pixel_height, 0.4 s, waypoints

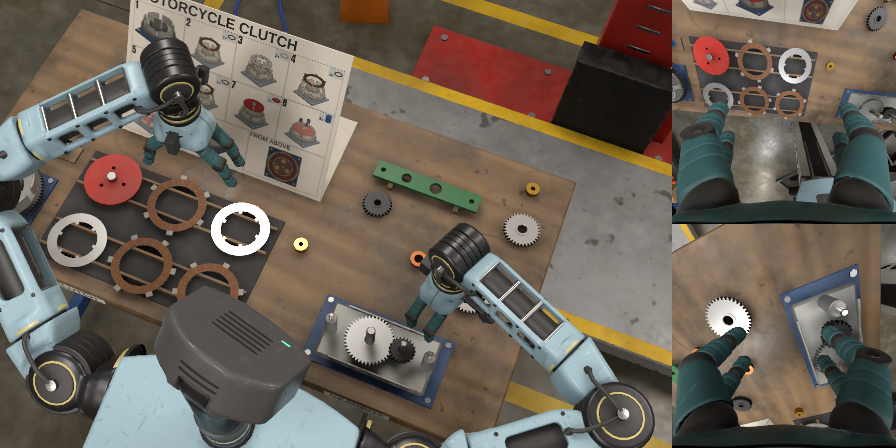R 188 1366 518, -1 100 -1, -68 -1 -73, 78, tips 19 -47 131, 19 47 131, -19 47 131, -19 -47 131. L -203 1159 681, 0 100 0, 96 0 -29, 112, tips 19 66 131, 19 -66 131, -19 -66 131, -19 66 131. Base. Camera 1466, 1 90 44, 100 -1 0

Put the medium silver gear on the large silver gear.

R473284048501549499501t500500500i500500500m500500500r500500500 L192158307 B500500500
